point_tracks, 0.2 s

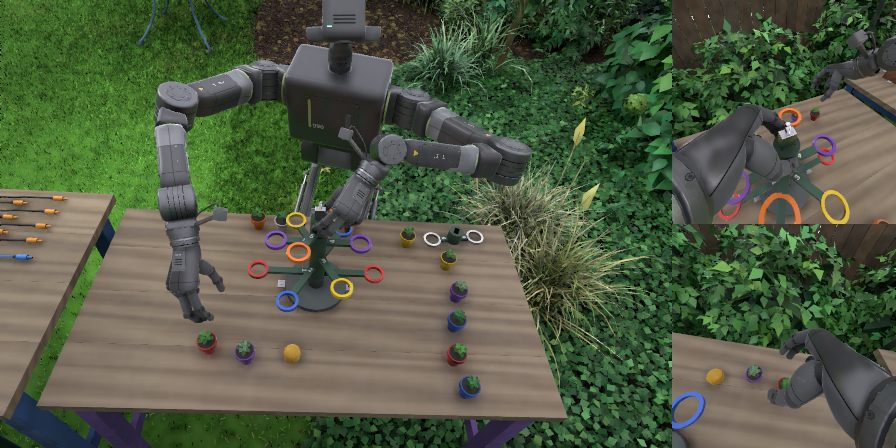R -264 166 909, 34 69 63, -23 72 -66, 58, tips 15 10 124, 24 83 125, 6 84 125, -10 40 66, -21 39 59. L -35 -9 983, -65 46 61, 12 -72 68, 37, tips 16 -21 124, 24 -72 125, 6 -73 125, -10 -43 56, -22 -42 51. Base. Camera 998, 7 -67 -74
0: (179.9, 265.0, 0.833)
1: (219.5, 285.5, 0.935)
2: (204.2, 315.9, 0.884)
3: (0.015, 0.010, 0.124)
4: (0.024, 0.083, 0.125)
5: (0.006, 0.084, 0.125)
6: (-0.010, 0.040, 0.066)
7: (-0.021, 0.039, 0.059)
10: (354.9, 193.3, 0.910)
11: (321.5, 210.6, 1.002)
12: (317.9, 228.2, 0.964)
13: (0.016, -0.021, 0.124)
14: (0.024, -0.072, 0.125)
15: (0.006, -0.073, 0.125)
16: (-0.010, -0.043, 0.056)
17: (-0.022, -0.042, 0.051)
base: (0.000, 0.000, 0.000)

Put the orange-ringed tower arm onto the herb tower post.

0: (179.8, 264.9, 0.833)
1: (219.5, 285.3, 0.935)
2: (204.1, 315.9, 0.883)
5: (0.007, 0.084, 0.125)
6: (-0.010, 0.041, 0.065)
10: (354.5, 195.7, 0.917)
11: (321.0, 214.9, 1.004)
12: (318.4, 228.0, 0.976)
13: (0.017, -0.042, 0.118)
14: (0.022, -0.060, 0.122)
15: (0.006, -0.062, 0.122)
16: (-0.010, -0.042, 0.056)
17: (-0.021, -0.041, 0.051)
